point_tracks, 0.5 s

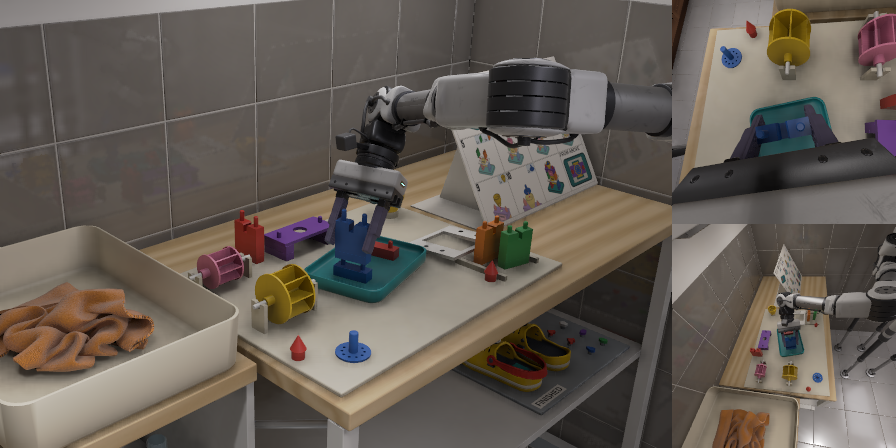R 22 26 1244, -31 93 -17, -87 -21 45, 55. Base. Camera 590, 2 -92 -38
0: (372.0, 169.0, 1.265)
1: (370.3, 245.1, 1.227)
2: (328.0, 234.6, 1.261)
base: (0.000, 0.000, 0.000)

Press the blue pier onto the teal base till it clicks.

0: (371.9, 174.1, 1.268)
1: (367.3, 249.4, 1.233)
2: (330.7, 240.2, 1.262)
